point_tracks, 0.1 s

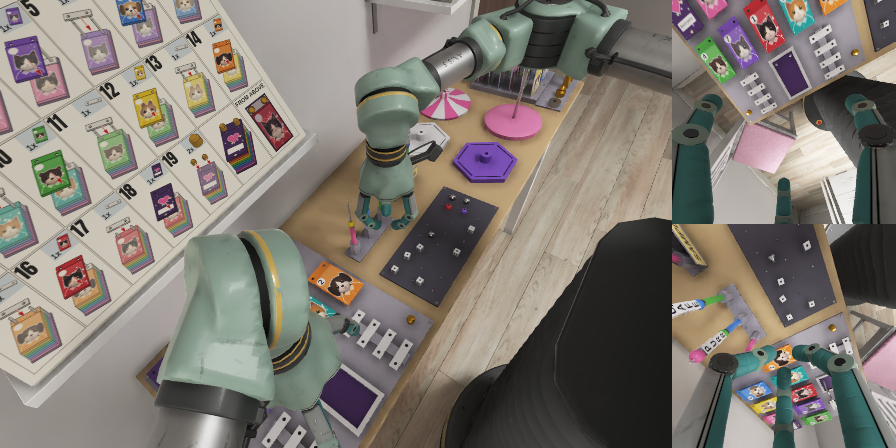R 92 -10 661, 11 63 77, -8 78 -62, 22, tips 0 -19 147, 17 10 147, -16 9 147. L -28 188 424, 14 60 78, 59 -68 42, 142, tips 0 82 147, 71 -41 147, -71 -41 147. Camera 699, -14 -60 -79
0: (385.2, 168.4, 0.569)
1: (385.2, 208.7, 0.674)
2: (385.3, 226.3, 0.648)
3: (0.000, -0.019, 0.147)
4: (0.017, 0.010, 0.147)
5: (-0.016, 0.009, 0.147)
10: (285.3, 349.8, 0.330)
11: (350.6, 327.7, 0.458)
12: (263.7, 449.4, 0.390)
13: (0.000, 0.082, 0.147)
14: (0.071, -0.041, 0.147)
15: (-0.071, -0.041, 0.147)

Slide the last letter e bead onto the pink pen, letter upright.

0: (411.0, 202.3, 0.590)
1: (408.7, 235.8, 0.695)
2: (408.8, 254.1, 0.670)
3: (0.000, -0.018, 0.147)
4: (0.017, 0.009, 0.147)
5: (-0.016, 0.010, 0.147)
10: (284.9, 350.3, 0.330)
11: (350.3, 328.1, 0.458)
12: (263.3, 449.9, 0.390)
